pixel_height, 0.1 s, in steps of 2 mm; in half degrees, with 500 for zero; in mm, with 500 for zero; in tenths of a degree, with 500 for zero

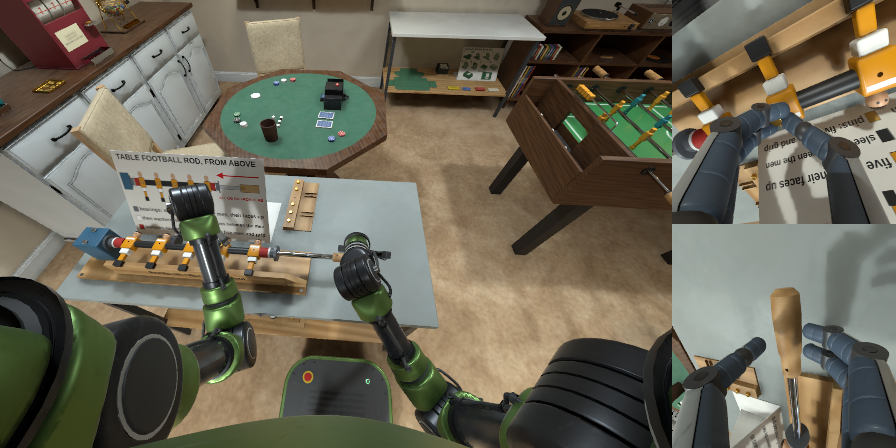R 55 641 332, 3 94 35, -8 35 -93, 37, tips 0 -27 146, 12 27 146, -12 27 146. L -359 634 372, 6 100 -4, -82 8 56, 0, tips 0 6 145, 12 -3 145, -12 -13 148. Base. Camera 1543, 0 82 57, 100 0 0

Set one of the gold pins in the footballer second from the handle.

R353255451500500500499t500501500i500500500m500500500 L216241456t500492497i500501499m500512495 B500500500
